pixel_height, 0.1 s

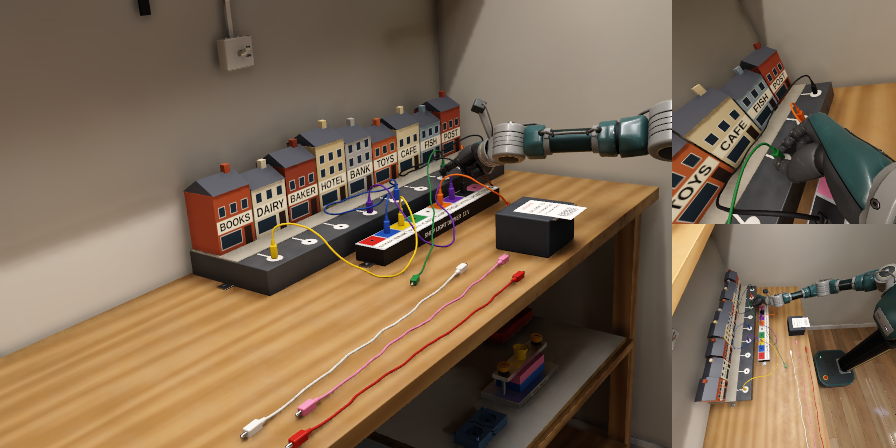R 222 477 1750, -79 49 37, 46 7 89, 0, tips 16 38 124, 17 58 126, 7 45 62, -10 43 56, -22 42 51. Base. Camera 550, -3 32 95, 100 8 0

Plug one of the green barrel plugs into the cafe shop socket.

R446169071500500500500t503530486i505468483m500500500r500500500l501500501 B500500500
